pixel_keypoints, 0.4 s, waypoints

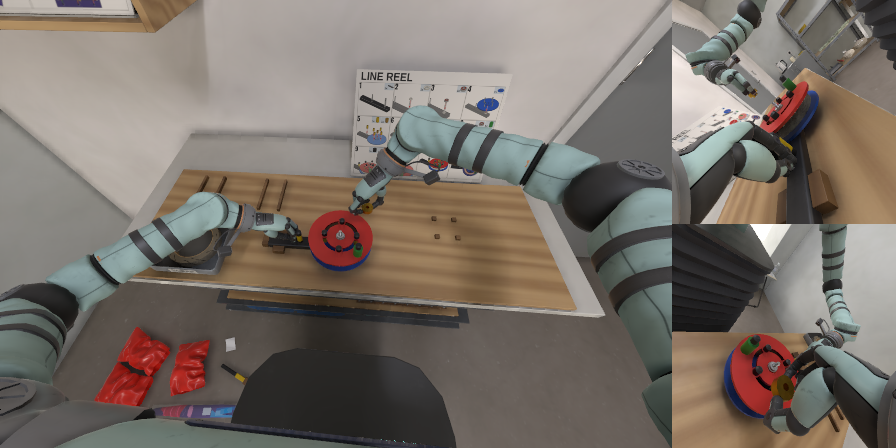R 71 -32 582, 1 56 83, -91 35 -22, 12, tips 14 21 91, 15 55 92, 5 37 54. L -120 38 641, 30 49 82, -94 31 16, 0, tips 12 -43 102, 19 -46 105, 4 -40 103. Base. Camera 588, -1 -56 -83

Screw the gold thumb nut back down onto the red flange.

R506444479509494481502499484t500506497i501491496m500500500 L431490524449528521459523520t501496498i499508497m500502500
